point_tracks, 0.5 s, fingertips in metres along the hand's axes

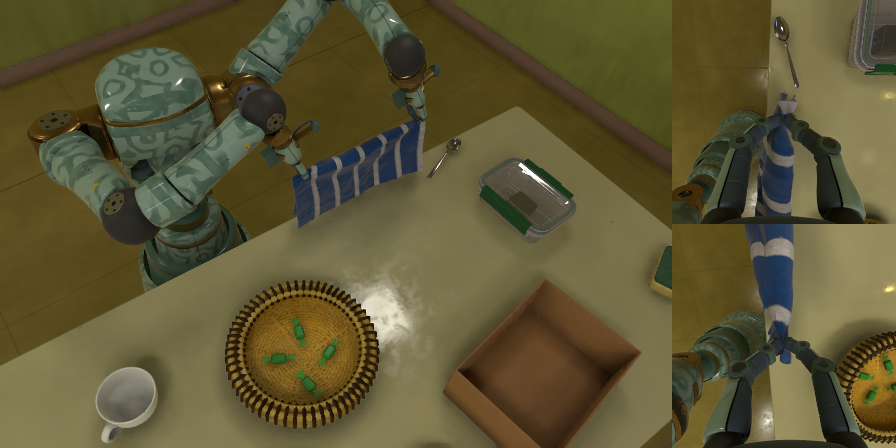R -59 -88 974, 27 45 85, 56 64 -52, 0, tips 0 -6 98, 0 4 99. L 154 -203 1065, 24 42 87, 57 67 -48, 0, tips 0 5 98, 0 -6 98. Camera 902, 4 -59 -81
0: (275.9, 131.3, 0.873)
1: (297.9, 168.8, 0.980)
2: (303.9, 175.6, 0.969)
3 thumb: (0.000, -0.006, 0.098)
4 index: (0.000, 0.004, 0.099)
10: (407.6, 75.6, 0.960)
11: (419.2, 119.7, 1.060)
12: (412.6, 113.6, 1.070)
13 thumb: (0.000, 0.005, 0.098)
14 index: (0.000, -0.006, 0.098)

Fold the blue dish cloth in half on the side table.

0: (287.3, 148.4, 0.870)
1: (308.5, 186.3, 0.975)
2: (314.7, 193.1, 0.964)
3 thumb: (0.000, 0.015, 0.086)
4 index: (0.000, -0.025, 0.079)
10: (418.0, 89.5, 0.958)
11: (429.1, 134.6, 1.055)
12: (422.3, 128.7, 1.065)
13 thumb: (0.000, -0.014, 0.087)
14 index: (0.000, 0.020, 0.081)
